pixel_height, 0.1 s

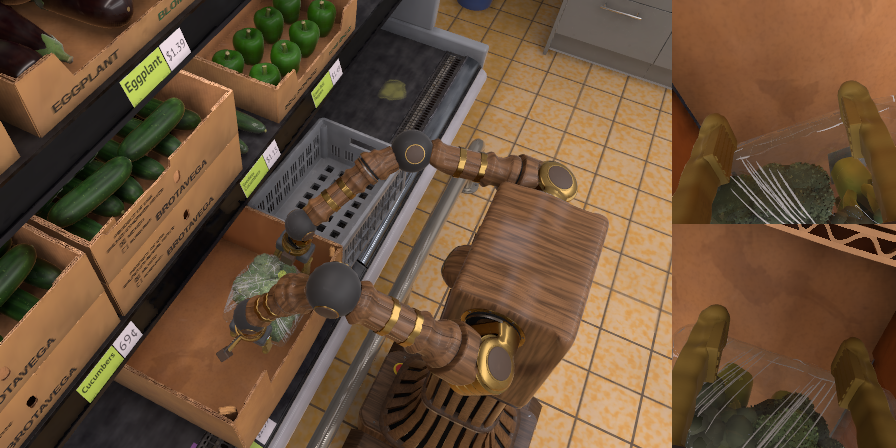R -59 1340 830, -13 99 10, 88 16 -44, 70. L -144 1348 629, -8 97 22, -90 -16 41, 70. Camera 1493, 3 81 58, 100 -4 0

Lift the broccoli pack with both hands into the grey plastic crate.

R286251227497500501499 L249320217501502499499
